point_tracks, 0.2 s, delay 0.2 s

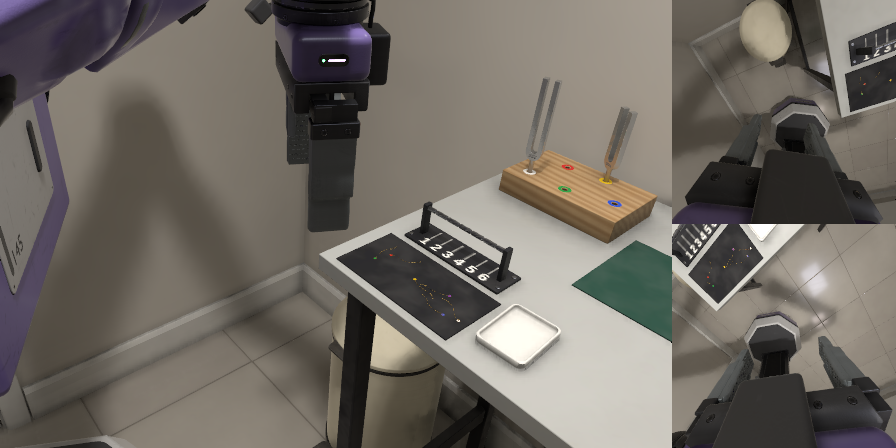R -16 -35 457, -5 84 54, 21 54 -82, 94. L -16 -157 802, -5 84 54, 14 54 -83, 62. Base. Camera 1186, 5 -84 -54
0: (319.0, 17.9, 0.392)
1: (302.3, 145.5, 0.504)
2: (328.8, 216.5, 0.411)
10: (326.7, 16.2, 0.737)
11: (327.2, 119.4, 0.768)
12: (319.4, 96.2, 0.836)
base: (0.000, 0.000, 0.000)

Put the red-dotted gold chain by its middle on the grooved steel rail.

0: (319.6, 18.5, 0.392)
1: (302.7, 146.0, 0.503)
2: (329.3, 217.3, 0.410)
10: (380.5, 54.1, 0.666)
11: (371.3, 157.8, 0.715)
12: (373.7, 143.8, 0.748)
